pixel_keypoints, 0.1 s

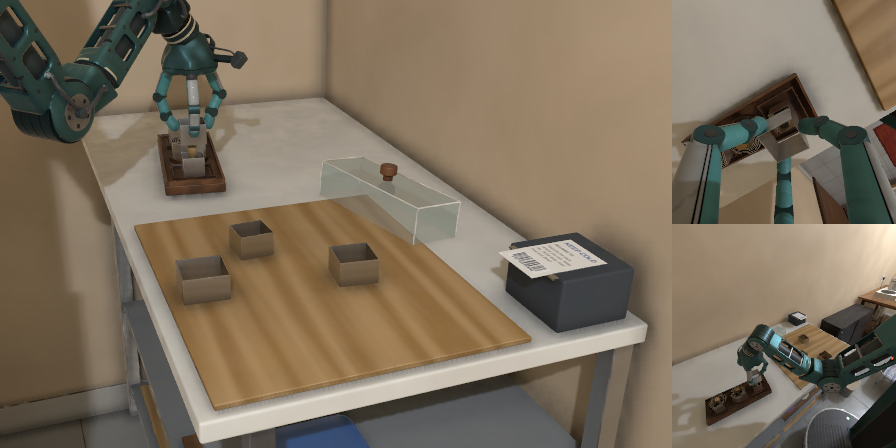R -250 -173 1438, -2 92 40, -72 26 -64, 45, tips 0 -32 152, 25 14 152, -28 16 152. Camera 541, 2 -91 -40

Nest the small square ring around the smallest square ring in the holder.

R352258503367355499343364506t500507498i498496499m507492497
